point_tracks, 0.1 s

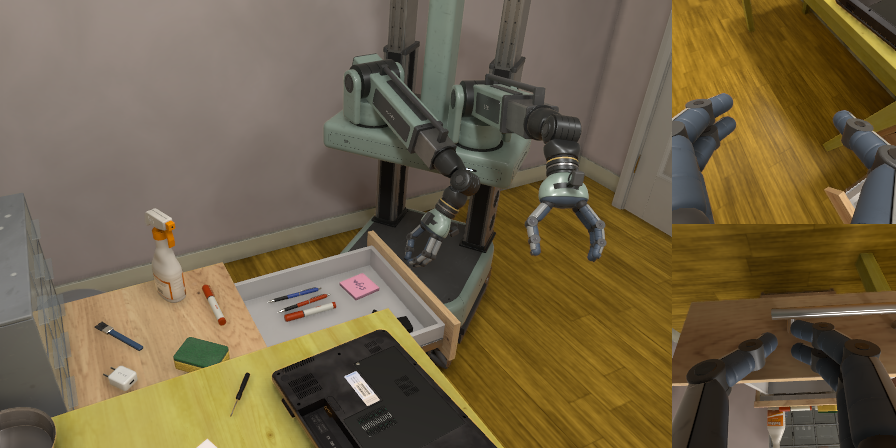R 203 91 1577, -54 81 23, 43 49 -76, 11, tips 0 -15 145, 12 14 147, -12 14 147. L 428 48 1100, -8 95 -29, -100 -6 7, 89, tips 0 54 146, 12 -53 147, -12 -53 147. Camera 1000, 1 -84 -55
0: (436.6, 220.6, 1.549)
1: (407.8, 254.0, 1.588)
2: (414.0, 260.3, 1.565)
3: (0.000, -0.015, 0.145)
4: (0.012, 0.014, 0.147)
5: (-0.012, 0.014, 0.147)
10: (562.1, 188.5, 1.135)
11: (534.1, 246.7, 1.104)
12: (594.0, 250.6, 1.096)
13: (0.000, 0.054, 0.146)
14: (0.012, -0.053, 0.147)
15: (-0.012, -0.053, 0.147)

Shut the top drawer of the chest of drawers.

0: (433.2, 221.6, 1.545)
1: (404.4, 255.1, 1.584)
2: (410.5, 261.4, 1.560)
3: (0.000, -0.015, 0.146)
10: (562.0, 188.5, 1.135)
11: (533.9, 246.7, 1.104)
12: (594.2, 250.6, 1.096)
13: (0.000, 0.053, 0.145)
